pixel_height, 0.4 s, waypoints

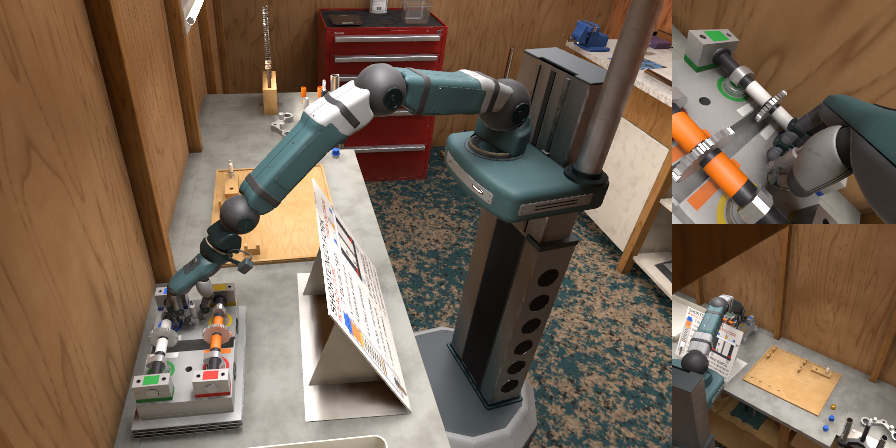R -271 743 712, 2 99 -12, -95 -2 -31, 9, tips 11 33 124, 24 53 124, 8 61 126. Base. Camera 846, 1 58 81, 100 -2 0

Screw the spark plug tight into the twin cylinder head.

R193316101499502498498t500499500i500501500m500501500 B500500500
